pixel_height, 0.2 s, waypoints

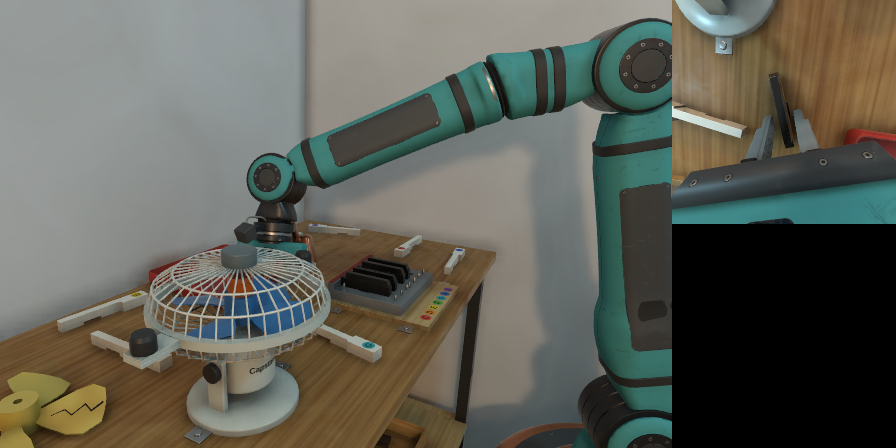R -107 351 700, -5 96 -29, -98 0 18, 28. Camera 373, 1 27 96, 100 -2 0

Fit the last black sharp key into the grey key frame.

R266312022500500500473
